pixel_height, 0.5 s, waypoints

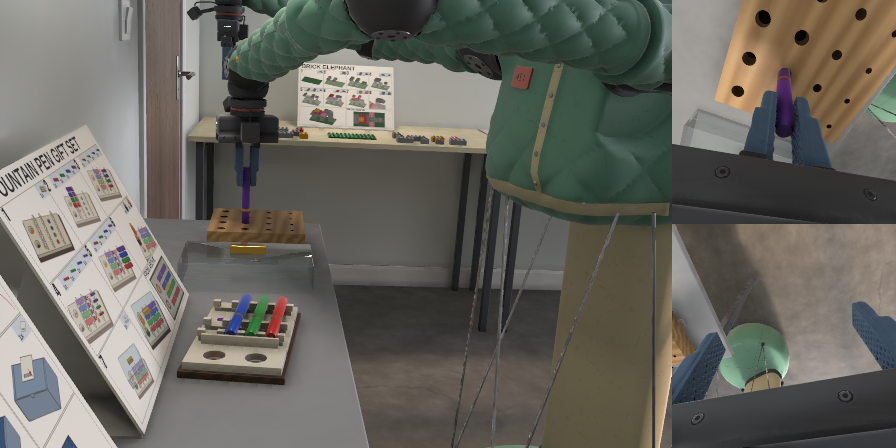R -248 117 1820, 0 100 0, -8 0 100, 110. L -155 286 1412, 0 100 0, 96 0 27, 14. Camera 422, 1 25 97, 100 -5 0

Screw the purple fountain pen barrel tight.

R227072305 L245179135500496500486
